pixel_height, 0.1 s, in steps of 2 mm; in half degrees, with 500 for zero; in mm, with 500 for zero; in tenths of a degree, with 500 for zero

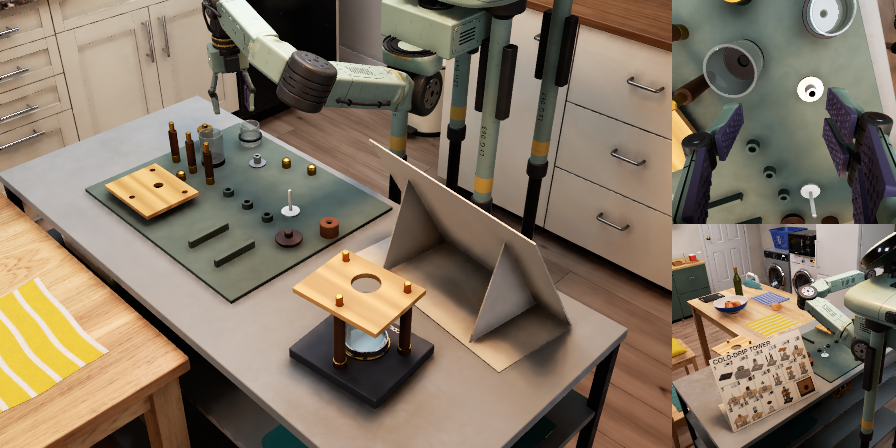R -251 860 1685, 1 100 -1, 94 0 33, 66. Base. Camera 1828, -1 58 81, 100 1 0

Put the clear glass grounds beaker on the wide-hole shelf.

R239106468501501501500 B500500500
